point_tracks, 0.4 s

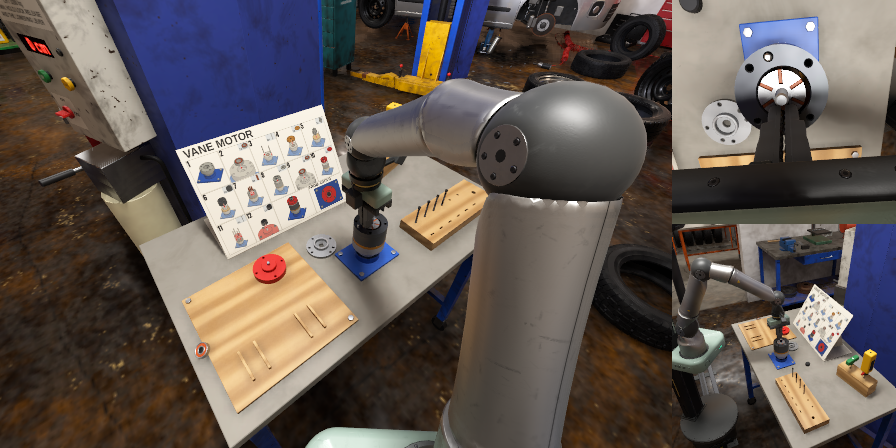R 71 -8 723, 7 67 74, 63 55 -55, 2. Base. Head 2 45. Camera 645, 0 -70 -71
0: (365.0, 181.0, 0.634)
1: (361.7, 217.3, 0.729)
2: (368.0, 222.3, 0.717)
base: (0.000, 0.000, 0.000)
head: (0.038, 0.788)

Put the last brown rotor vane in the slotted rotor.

0: (364.7, 182.3, 0.636)
1: (360.1, 217.1, 0.734)
2: (369.2, 224.5, 0.717)
head: (0.035, 0.789)
